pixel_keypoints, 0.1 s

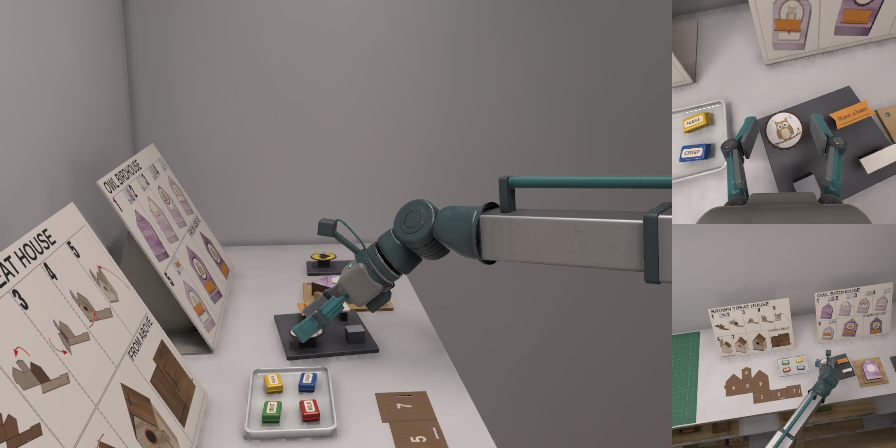R -43 148 1061, -75 61 26, 15 -24 96, 67. Camera 442, 0 -97 -24

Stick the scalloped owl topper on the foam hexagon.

R531574500466658507475632493
